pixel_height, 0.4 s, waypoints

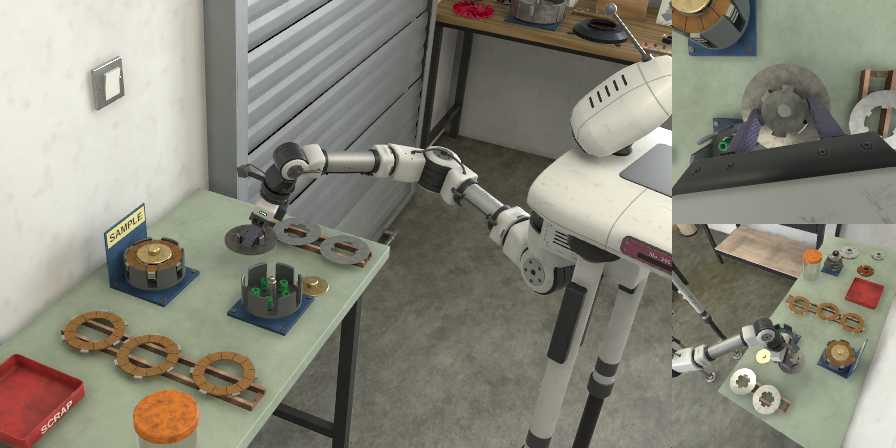R -133 1093 1622, -37 92 8, 20 -1 98, 64. Base. Camera 1202, 3 55 84, 100 -6 0

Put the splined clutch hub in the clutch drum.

R282257131500481500490
